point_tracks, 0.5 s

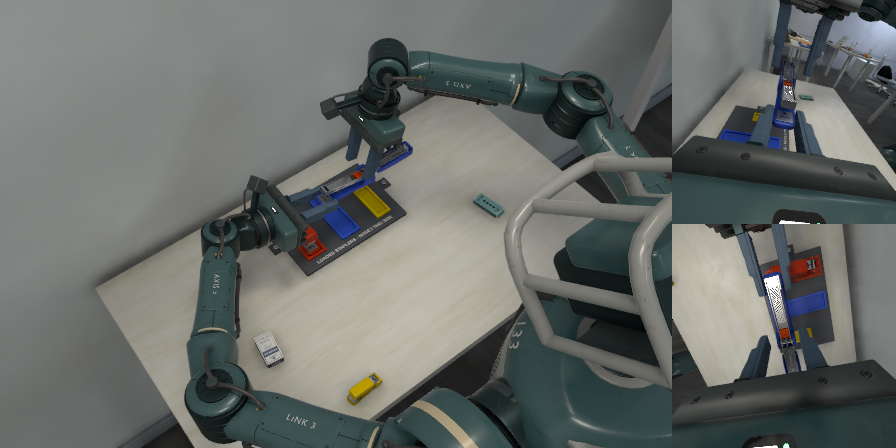R 43 -107 1234, -17 66 73, -57 -67 48, 40. L -20 -44 1247, 81 -36 47, 57 66 -49, 28. Base. Camera 1124, -1 -58 -81
0: (374.5, 108.0, 1.147)
1: (369.9, 172.6, 1.220)
2: (349.8, 150.9, 1.248)
10: (265.8, 222.2, 1.191)
11: (331.7, 207.0, 1.235)
12: (316.3, 189.4, 1.259)
base: (0.000, 0.000, 0.000)

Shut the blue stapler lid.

0: (439.8, 86.8, 1.220)
1: (412.2, 152.1, 1.259)
2: (391.7, 131.6, 1.287)
10: (266.1, 222.0, 1.192)
11: (331.2, 205.8, 1.237)
12: (317.3, 190.0, 1.258)
